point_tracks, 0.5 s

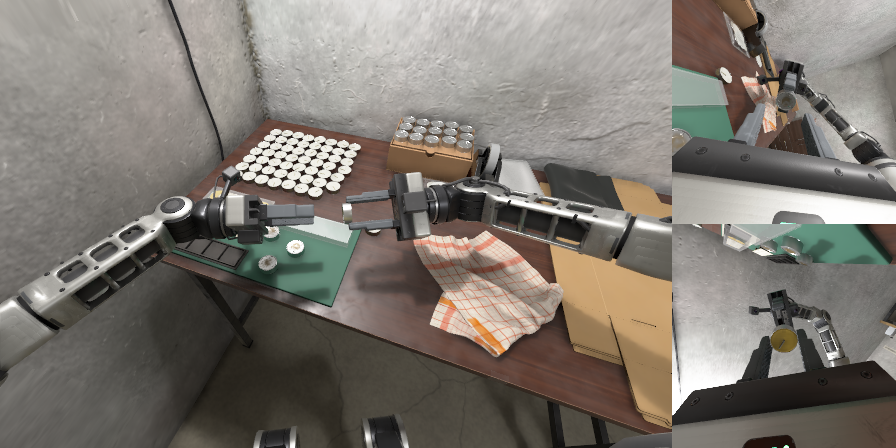R 32 -19 477, -99 10 -3, 11 98 -16, 36. L -50 -15 473, 99 -4 10, 10 -17 -98, 52. Base. Head -6 49. Camera 1236, 0 -66 -75
0: (421.0, 205.1, 0.481)
1: (351.4, 196.6, 0.482)
2: (355.2, 227.7, 0.473)
10: (234.3, 216.7, 0.461)
11: (305.9, 209.8, 0.438)
12: (306.2, 218.3, 0.508)
base: (0.000, 0.000, 0.000)
head: (-0.099, 0.852)

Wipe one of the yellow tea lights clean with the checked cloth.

0: (461.8, 202.9, 0.459)
1: (387.7, 211.7, 0.491)
2: (397.1, 239.6, 0.481)
10: (231.4, 206.0, 0.449)
11: (307.3, 217.4, 0.459)
12: (296.2, 223.6, 0.525)
